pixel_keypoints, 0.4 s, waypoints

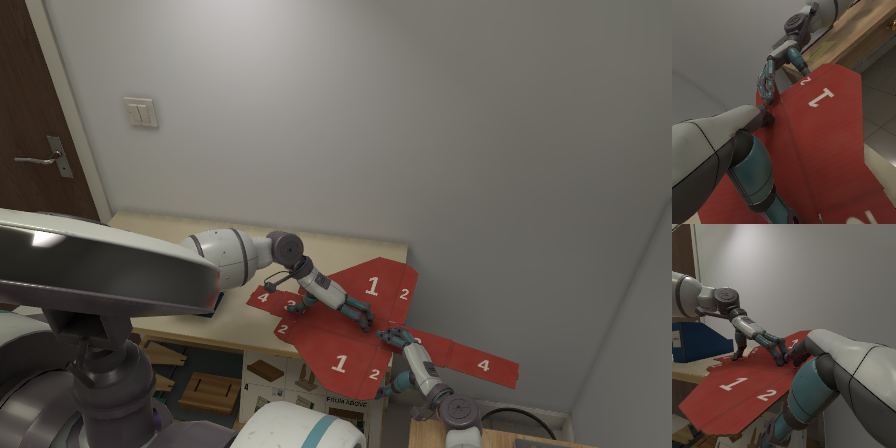R 112 340 1331, -66 20 72, 11 -93 36, 119, tips 21 -14 152, 30 130 154, 6 130 154. L -19 258 1442, 3 74 67, -96 -18 24, 119, tips 20 45 129, 30 -160 130, 6 -163 129. Base. Camera 1913, 0 -78 -62

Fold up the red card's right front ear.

R583703501t500501501i500500500m500500500 L491606507466641506516660508t503499501i500500501m501505506 B500500500
